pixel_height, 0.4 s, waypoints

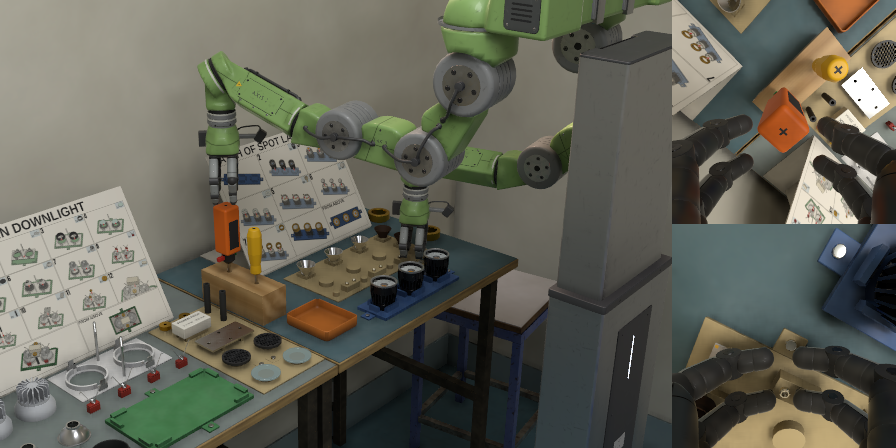R 188 977 2099, 0 100 0, -20 0 -98, 13, tips 18 -15 131, 18 14 131, -18 14 131, -18 -14 131. L -231 738 1898, 0 100 0, 6 0 -100, 52, tips 18 34 147, 18 -34 147, -18 -34 146, -18 34 147. Base. Camera 995, 0 39 92, 100 0 0

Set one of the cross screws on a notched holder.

R412255016500500500491t500505500i500495500m500495500r500505500 L224191257500500500501t500500500i500499500m500499500r500500500
